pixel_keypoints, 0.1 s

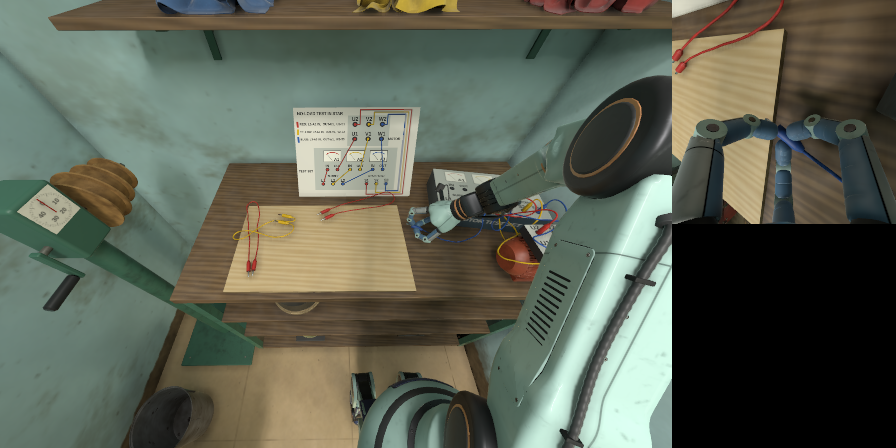R 255 10 732, -50 31 81, 75 62 23, 12, tips 0 -16 132, 11 5 132, -12 6 132. Base. Camera 1521, 0 -60 -80

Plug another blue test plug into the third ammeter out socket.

R611478479576495484580501480t500505497i493497495m507497495 B500500500
